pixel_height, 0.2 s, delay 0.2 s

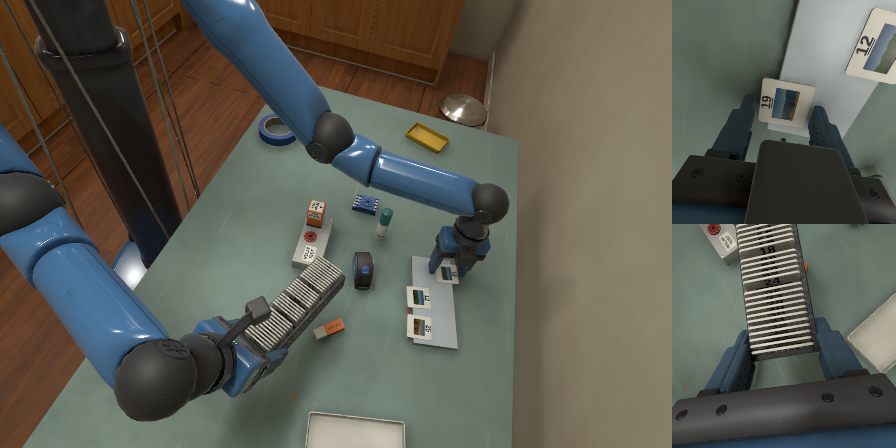R -50 604 230, 37 79 49, 79 0 -61, 62. L 333 749 476, 0 100 0, -100 0 3, 58. Base. Camera 773, 8 79 61, 99 -11 0

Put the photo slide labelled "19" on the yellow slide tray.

R260342170500500500490 L446267024500500500495 B500500500
